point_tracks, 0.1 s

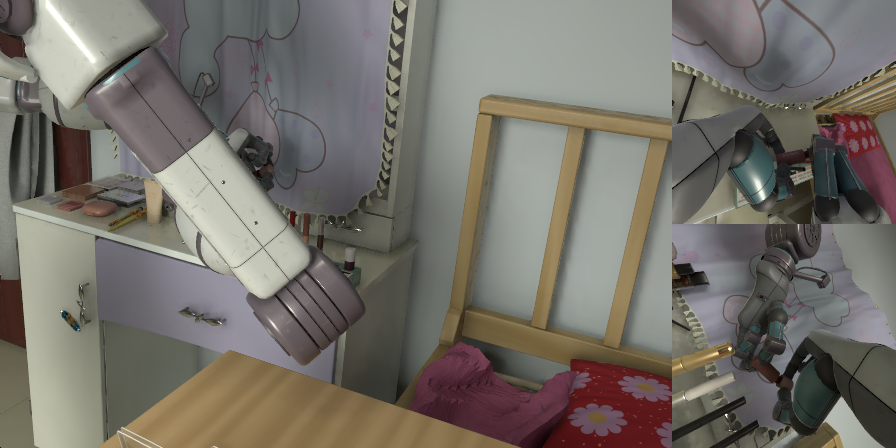R -128 -110 1395, 70 30 65, -6 -88 47, 5, tips 25 39 133, 27 74 135, 9 55 78. L -187 -82 1415, 44 70 -56, -48 -34 -81, 5, tips 25 -39 133, 27 -74 135, 9 -56 78. Base. Camera 551, 8 -94 -33
0: (225.6, 147.8, 1.317)
1: (272.7, 174.7, 1.390)
2: (272.4, 164.3, 1.401)
3: (0.025, 0.039, 0.133)
4: (0.027, 0.074, 0.135)
5: (0.009, 0.055, 0.078)
10: (225.0, 146.4, 1.482)
11: (241.5, 181.0, 1.405)
12: (248.7, 185.8, 1.425)
13: (0.025, -0.039, 0.133)
14: (0.027, -0.074, 0.135)
15: (0.009, -0.056, 0.078)
base: (0.000, 0.000, 0.000)

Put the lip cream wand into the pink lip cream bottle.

0: (227.1, 147.1, 1.323)
1: (273.8, 172.8, 1.397)
2: (273.6, 164.6, 1.407)
3: (0.027, 0.052, 0.128)
4: (0.029, 0.062, 0.129)
10: (225.1, 146.2, 1.483)
11: (242.4, 181.3, 1.408)
12: (248.0, 185.1, 1.424)
13: (0.028, -0.052, 0.127)
14: (0.029, -0.062, 0.128)
